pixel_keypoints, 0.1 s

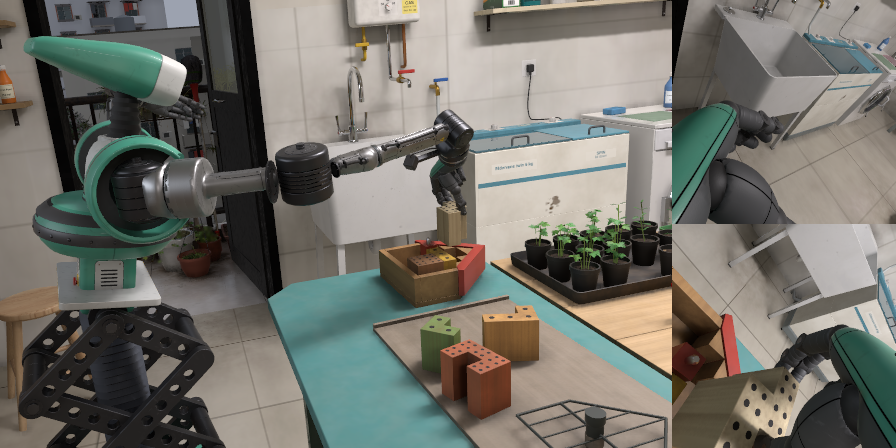R 265 -41 1375, 39 85 35, -29 -25 92, 54, tips 15 12 124, 24 81 125, 6 81 125, -10 42 56, -22 42 51. L -415 -336 1804, 92 39 0, -9 22 -97, 96, tips 15 12 123, 21 -106 124, 4 -106 125, -13 -107 122, -28 -104 102. Base. Camera 1324, -8 -96 -28

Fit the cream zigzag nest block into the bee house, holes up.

R600405502624480507611471497t501519497i499490499m500490498r500500500l500500500 L321304500 B500500500
